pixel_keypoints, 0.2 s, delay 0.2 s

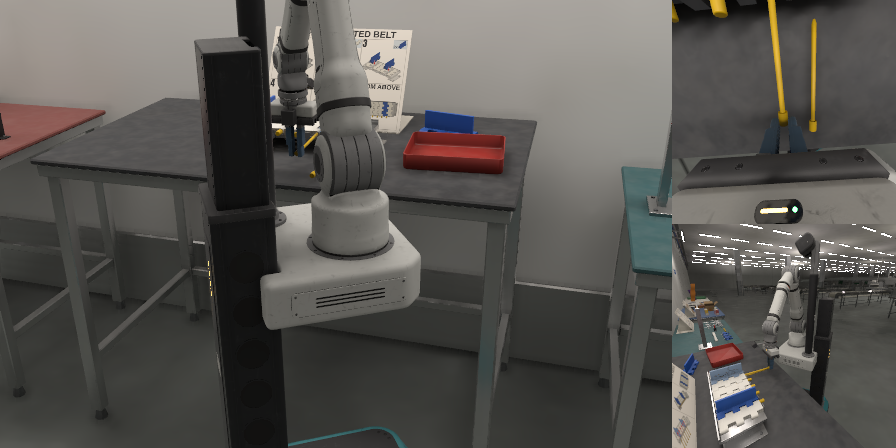R -95 -176 1743, 4 90 43, 95 10 -29, 12. Base. Camera 585, -2 -92 -40

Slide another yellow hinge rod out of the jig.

R456325498451394502469396500 B500500500
